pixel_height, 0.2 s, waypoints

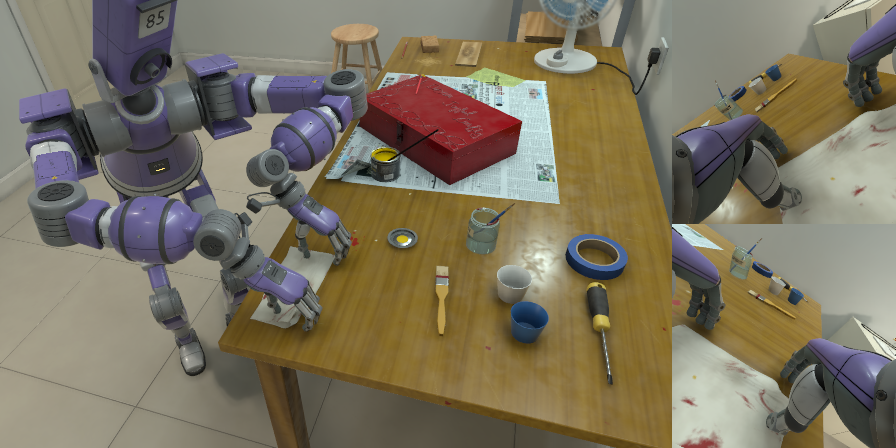R -127 746 653, 2 100 4, 95 -1 -31, 55, tips 15 12 124, 21 81 125, 4 81 125, -13 82 122. L -77 745 806, 0 100 -5, -95 2 31, 54, tips 15 -12 124, 21 -81 125, 4 -81 125, -13 -81 121. Camera 767, -4 63 77, 100 6 0

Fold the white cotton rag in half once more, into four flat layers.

R306312026500500500501t500500500i500501500m500499500r500499500 L333255026500500500501t500500500i500501500m500500500r500500501
